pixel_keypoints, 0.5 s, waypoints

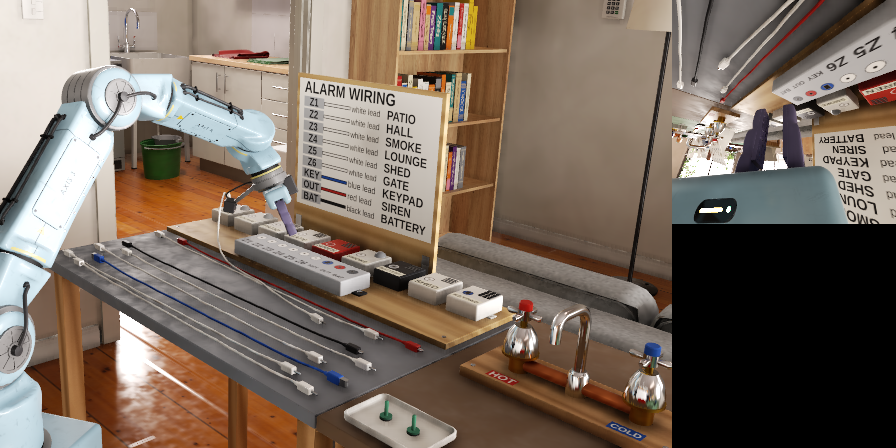R -90 7 1502, 39 91 16, -14 -11 98, 17. Base. Camera 1344, 4 -96 -28

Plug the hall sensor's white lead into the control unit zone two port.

R449452473464544459475539457 B500500500
